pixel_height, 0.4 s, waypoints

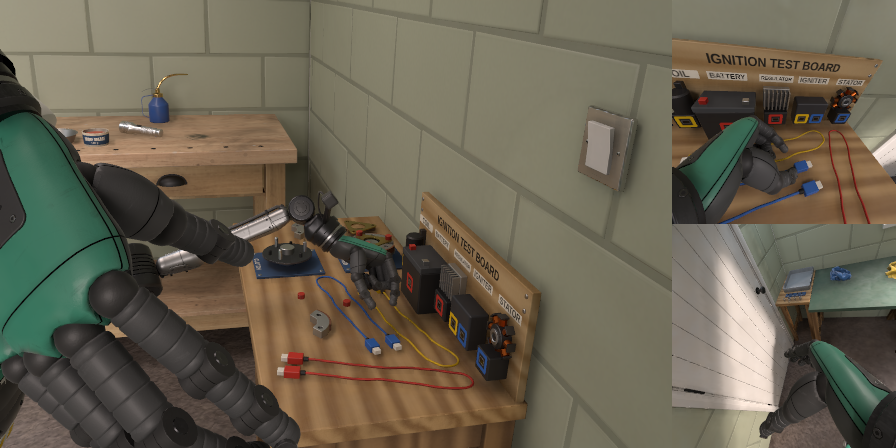R -38 153 256, 69 62 37, 23 29 -93, 96, tips 15 -12 123, 21 106 124, 4 106 125, -13 107 122, -28 104 102. L 98 530 1000, 25 73 -63, -93 0 -36, 14, tips 15 -26 125, 16 -67 126, 6 -43 74, -10 -40 66, -21 -39 60. Base. Camera 598, 1 36 93, 100 -3 0

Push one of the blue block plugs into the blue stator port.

R246330444 L389333017499499499501t500500500i500500500m500500500r500500500l500500500 B500500500
